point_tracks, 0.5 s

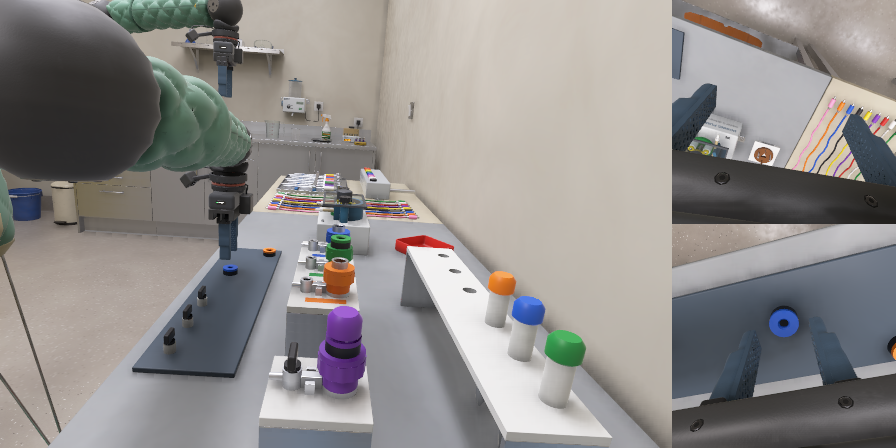R -214 50 816, -7 96 26, 0 -26 97, 43. L -300 -358 1114, -7 96 26, -13 -27 95, 110. Base. Camera 335, 7 -96 -26
0: (227.7, 188.6, 0.785)
1: (223.7, 253.2, 0.786)
2: (231.5, 243.1, 0.846)
10: (224.5, 43.9, 1.083)
11: (227.4, 92.3, 1.176)
12: (221.4, 90.4, 1.052)
base: (0.000, 0.000, 0.000)

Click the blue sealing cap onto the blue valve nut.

0: (229.6, 207.5, 0.793)
1: (225.5, 271.4, 0.794)
2: (233.2, 260.1, 0.855)
10: (224.9, 44.1, 1.083)
11: (227.6, 92.5, 1.176)
12: (221.7, 90.6, 1.052)
